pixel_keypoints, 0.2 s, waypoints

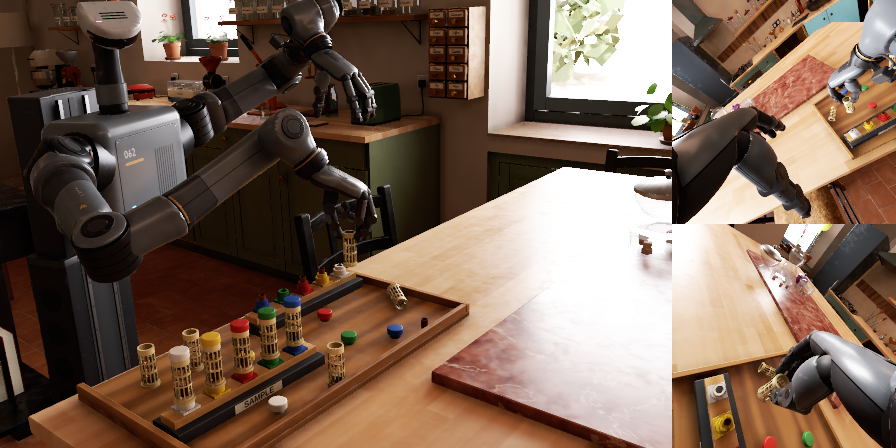R 26 14 1272, 6 95 32, 100 -5 -4, 18, tips 17 27 124, 25 62 126, 6 61 124, -13 42 58. L 6 -234 1459, 4 95 30, -80 -14 58, 96, tips 17 13 122, 29 -106 123, 6 -107 125, -18 -107 121. Camera 549, -4 -95 -30

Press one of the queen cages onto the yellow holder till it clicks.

R488414515486506515498506516t501509498i499493498m500497499r500500500 L499248499481332499524337500
